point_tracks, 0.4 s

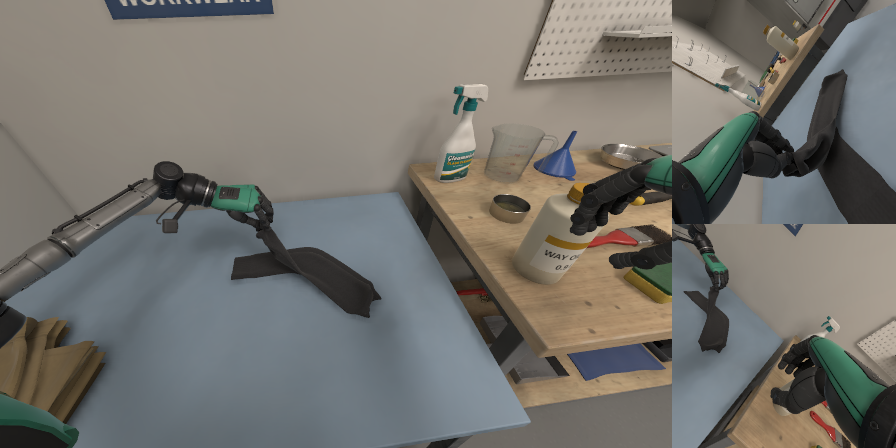R 299 18 286, -7 59 80, -35 -77 54, 30, tips 15 24 124, 21 69 125, 4 69 125, -13 70 122, -28 72 109. L -175 3 634, 34 53 78, -94 24 25, 0, tips 16 -42 123, 21 -52 126, 3 -47 125, -13 -47 121, -28 -49 109. Base. Head 14 33. Camera 1316, -3 -77 -63
0: (750.3, 151.7, 0.190)
1: (624.8, 258.4, 0.272)
2: (583.7, 222.4, 0.299)
3: (0.015, 0.024, 0.124)
4: (0.021, 0.069, 0.125)
5: (0.004, 0.069, 0.125)
6: (-0.013, 0.070, 0.122)
7: (-0.028, 0.072, 0.109)
10: (232.7, 194.5, 0.541)
11: (260.7, 225.4, 0.636)
12: (267.7, 223.4, 0.631)
13: (0.016, -0.042, 0.123)
14: (0.021, -0.052, 0.126)
15: (0.003, -0.047, 0.125)
16: (-0.013, -0.047, 0.121)
17: (-0.028, -0.049, 0.109)
base: (0.000, 0.000, 0.000)
head: (0.244, 0.574)

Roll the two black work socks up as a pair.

0: (750.5, 151.7, 0.189)
1: (625.0, 258.5, 0.272)
2: (583.7, 222.4, 0.299)
5: (0.004, 0.070, 0.125)
7: (-0.027, 0.073, 0.109)
10: (227.1, 204.3, 0.547)
11: (255.9, 233.5, 0.642)
12: (262.8, 231.3, 0.637)
13: (0.022, -0.081, 0.099)
14: (0.019, -0.025, 0.112)
15: (0.006, -0.035, 0.118)
17: (-0.028, -0.050, 0.109)
